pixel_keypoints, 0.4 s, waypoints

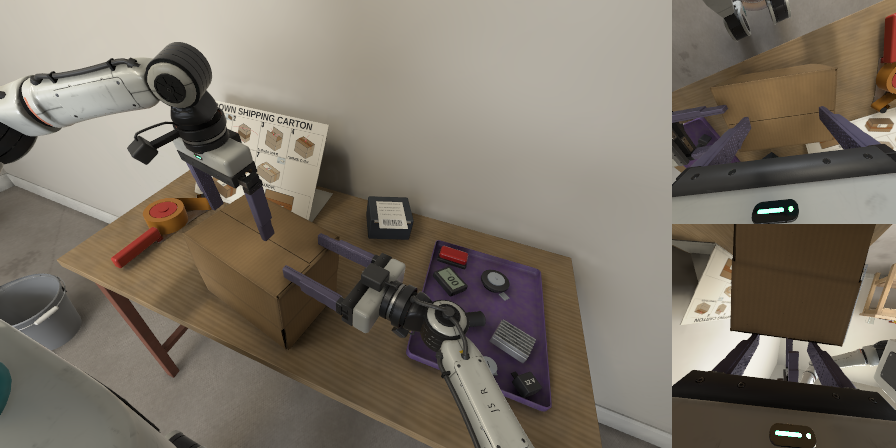R -52 60 582, -82 -36 45, -57 54 -62, 89. L -178 -14 584, 6 65 75, -81 -41 42, 128. Base. Camera 642, 3 -74 -67

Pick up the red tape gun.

R526596516491530523453586519 L341376513365433504376472535 B499500500
